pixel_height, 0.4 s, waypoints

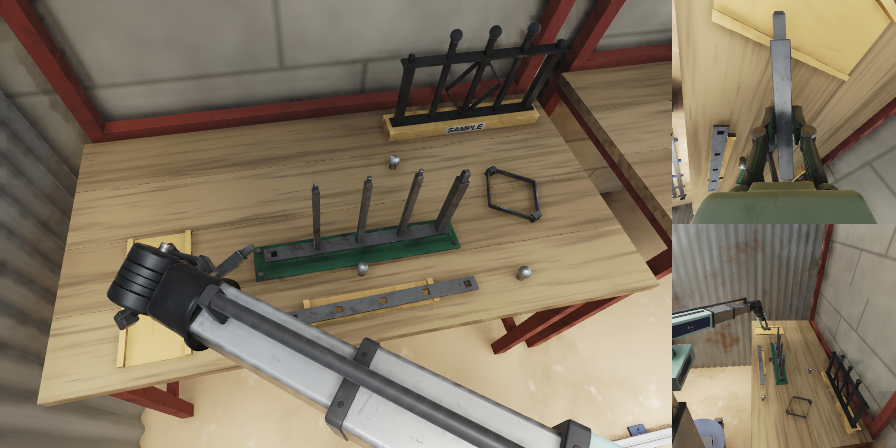R -211 651 270, -1 93 36, -61 -29 74, 19. Base. Camera 761, 2 85 52, 100 -3 0

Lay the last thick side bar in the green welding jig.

R243243155540467474481
